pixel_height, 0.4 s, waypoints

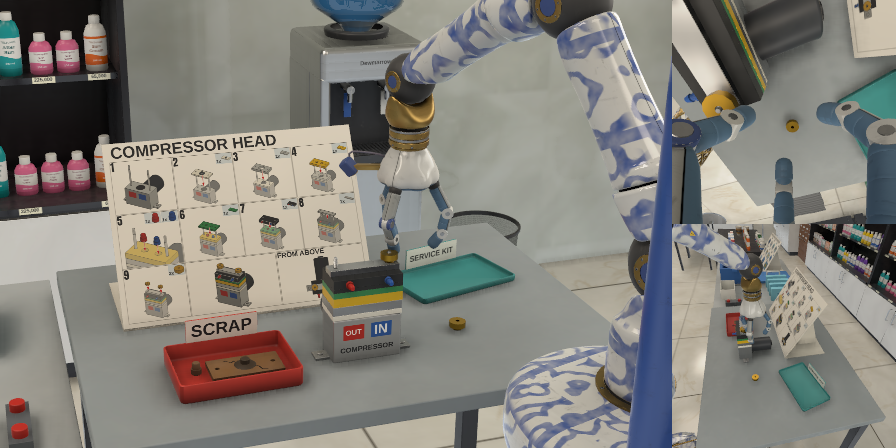R 112 637 1594, 0 100 1, 54 -1 84, 62, tips 0 -37 146, 35 20 147, -35 20 147. Base. Camera 797, 0 36 93, 100 -1 0

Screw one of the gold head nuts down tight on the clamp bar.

R409245161500499500503t500495501i499499500m500500500 B500500500
